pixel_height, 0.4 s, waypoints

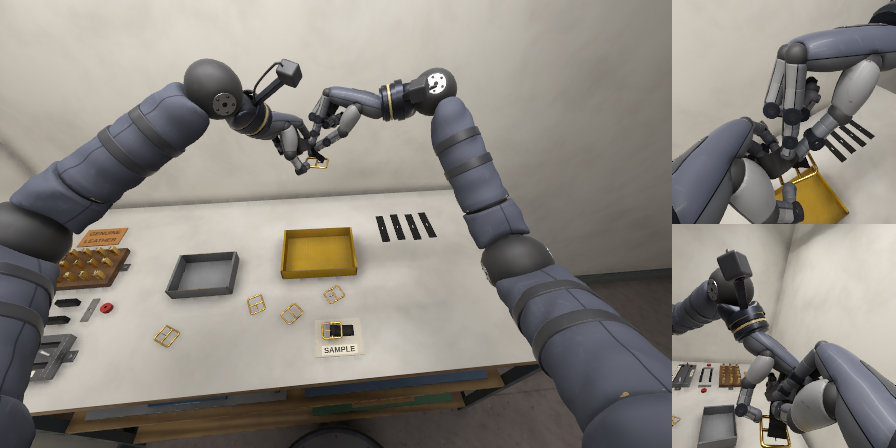R -42 244 456, -65 73 -21, -73 -53 42, 0, tips 12 34 125, 18 46 124, 6 44 68, -10 41 61, -22 40 54. L -52 300 459, 43 90 -9, -14 -3 -99, 20, tips 18 -22 107, 17 -71 108, 6 -44 67, -10 -42 59, -21 -40 54. Base. Head 0 46. Camera 620, 0 72 69, 100 0 0

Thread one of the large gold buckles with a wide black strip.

R314140373500500500501t504506499i500497499m500500500r500500500l501500499 L310164319500500500485t499498499i501505499m500499499r500500499l501500500 B500500500 E500498
